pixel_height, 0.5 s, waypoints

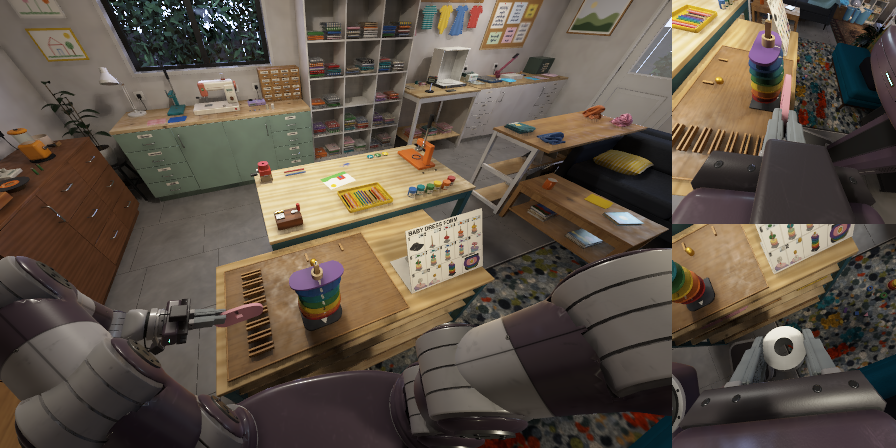R 423 519 164, -7 86 50, 99 1 12, 51. L -315 604 268, 83 45 32, 36 -1 -93, 8. Base. Camera 933, 0 69 72, 100 0 0

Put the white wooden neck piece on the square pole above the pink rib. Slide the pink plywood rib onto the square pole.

R534346415500500500490 L220315329500500500492 B500509583
